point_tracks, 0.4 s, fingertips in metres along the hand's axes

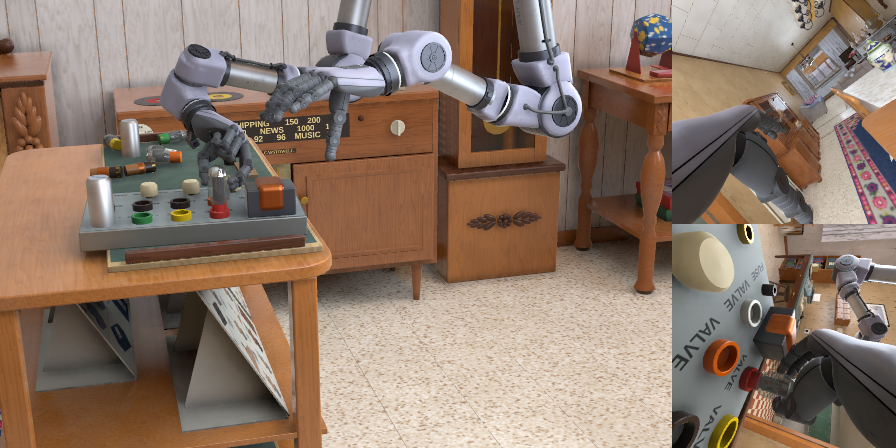R -203 -74 1755, -12 80 -59, 99 3 -15, 30, tips 10 25 124, 22 68 125, 5 70 125, -12 43 56, -28 40 51. L -51 -131 1460, -49 87 -5, 74 44 50, 96, tips 15 12 123, 26 -105 124, 5 -106 125, -16 -106 122, -40 -102 103. Base. Camera 573, -2 -95 -31
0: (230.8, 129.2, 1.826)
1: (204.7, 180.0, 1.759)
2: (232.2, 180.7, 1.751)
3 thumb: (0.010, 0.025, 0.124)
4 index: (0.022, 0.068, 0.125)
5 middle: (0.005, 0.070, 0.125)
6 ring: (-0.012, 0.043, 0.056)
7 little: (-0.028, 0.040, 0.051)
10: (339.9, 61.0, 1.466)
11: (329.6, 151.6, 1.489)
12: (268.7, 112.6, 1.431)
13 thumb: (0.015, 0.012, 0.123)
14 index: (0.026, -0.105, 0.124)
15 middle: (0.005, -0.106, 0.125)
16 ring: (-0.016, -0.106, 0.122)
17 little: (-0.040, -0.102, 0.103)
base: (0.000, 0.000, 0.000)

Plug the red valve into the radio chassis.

0: (230.2, 125.2, 1.821)
1: (208.2, 177.0, 1.755)
2: (227.8, 177.5, 1.750)
3 thumb: (0.019, 0.064, 0.107)
4 index: (0.020, 0.049, 0.118)
5 middle: (0.005, 0.051, 0.117)
6 ring: (-0.012, 0.042, 0.056)
7 little: (-0.027, 0.039, 0.051)
10: (340.5, 60.8, 1.466)
11: (330.3, 151.4, 1.489)
12: (269.4, 112.4, 1.431)
